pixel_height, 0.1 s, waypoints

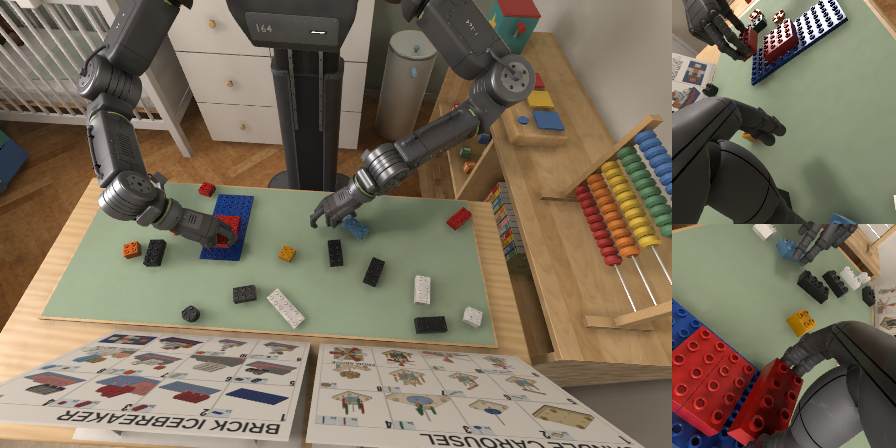R -263 633 334, 0 100 1, 100 0 -5, 57, tips 12 5 105, 20 75 105, 5 75 105, -8 35 47, -18 35 43. L 14 634 394, -2 100 -1, 96 2 27, 81, tips 13 11 103, 20 -89 104, 6 -89 105, -9 -34 55, -19 -34 49. Base. Camera 700, 2 86 51, 100 -3 0

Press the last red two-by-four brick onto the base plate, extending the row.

R214238067500500500486t504544488i498477497m499477495r500499500l501499501 L364216063500487499500t500500500i500500500m500500500r500500499l501500499 B499500500
